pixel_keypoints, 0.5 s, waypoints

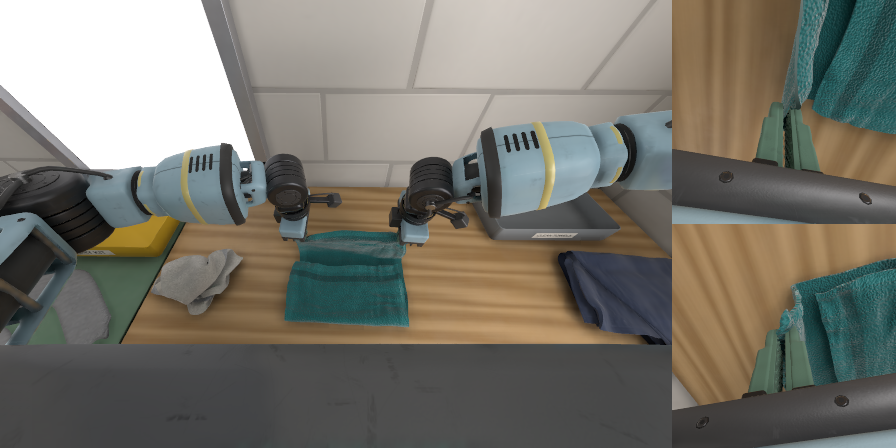R 163 33 562, 1 47 88, -9 88 -47, 5. L -85 24 574, 1 47 88, -8 88 -47, 4. Base. Head 0 52. Camera 1374, 0 -62 -79

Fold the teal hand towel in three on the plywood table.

R580495448564522461566541454 L455490443462536450465518457 B499500500
